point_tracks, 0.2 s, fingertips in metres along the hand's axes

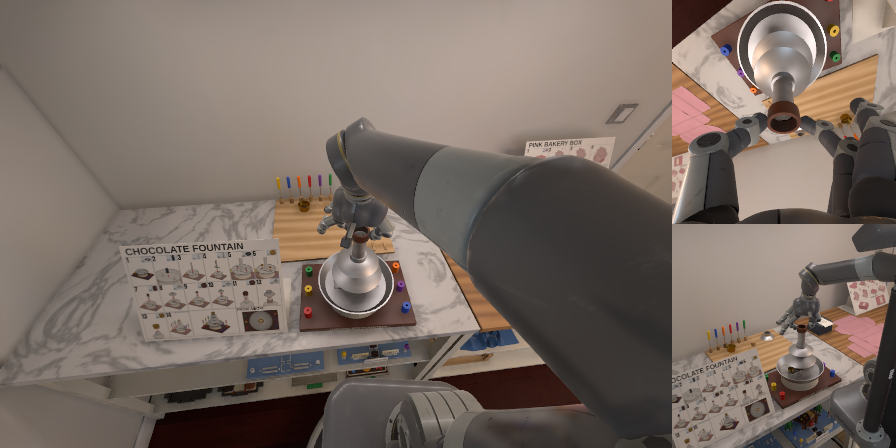R 61 15 626, 9 43 90, -93 -30 24, 41, tips 0 -34 176, 30 95 176, 0 31 178, -30 102 174. Base. Camera 782, 0 -70 -71
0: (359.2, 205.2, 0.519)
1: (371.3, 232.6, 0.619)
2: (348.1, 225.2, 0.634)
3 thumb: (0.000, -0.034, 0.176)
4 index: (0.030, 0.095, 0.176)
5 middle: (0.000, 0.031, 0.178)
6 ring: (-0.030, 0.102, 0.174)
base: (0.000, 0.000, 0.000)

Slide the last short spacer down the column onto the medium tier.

0: (359.0, 207.0, 0.522)
1: (368.2, 233.0, 0.624)
2: (350.8, 227.4, 0.635)
3 thumb: (0.000, -0.021, 0.173)
5 middle: (0.000, 0.013, 0.173)
6 ring: (-0.030, 0.108, 0.170)
